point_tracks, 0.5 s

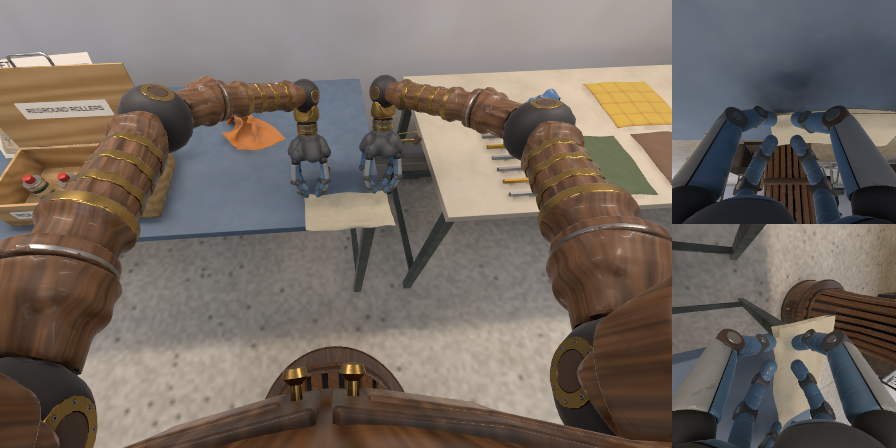R 141 -126 954, 3 86 52, -67 40 -62, 38, tips 0 -29 179, 29 0 179, 0 29 179, -29 0 179. L -77 -111 945, 3 85 52, 67 -40 63, 35, tips 0 27 179, 27 0 179, 0 -27 179, -27 0 179. Base. Camera 792, 0 -51 -86
0: (380.1, 148.0, 0.892)
1: (383.2, 181.6, 0.972)
2: (372.9, 187.2, 0.936)
3: (0.000, -0.029, 0.179)
4: (0.029, 0.000, 0.179)
5: (0.000, 0.029, 0.179)
6: (-0.029, 0.000, 0.179)
10: (308.3, 152.3, 0.883)
11: (317.0, 185.9, 0.962)
12: (304.9, 191.5, 0.928)
13: (0.000, 0.027, 0.179)
14: (0.027, 0.000, 0.179)
15: (0.000, -0.027, 0.179)
16: (-0.027, 0.000, 0.179)
base: (0.000, 0.000, 0.000)

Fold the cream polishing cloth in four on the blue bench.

0: (381.1, 133.9, 0.867)
1: (385.2, 169.0, 0.950)
2: (372.5, 175.3, 0.907)
3: (0.000, -0.035, 0.178)
4: (0.034, 0.000, 0.180)
5: (0.000, 0.034, 0.179)
6: (-0.035, 0.000, 0.178)
10: (307.1, 138.1, 0.858)
11: (317.9, 173.1, 0.943)
12: (301.9, 179.8, 0.899)
13: (0.000, 0.035, 0.179)
14: (0.035, 0.000, 0.178)
15: (0.000, -0.035, 0.179)
16: (-0.035, 0.000, 0.178)
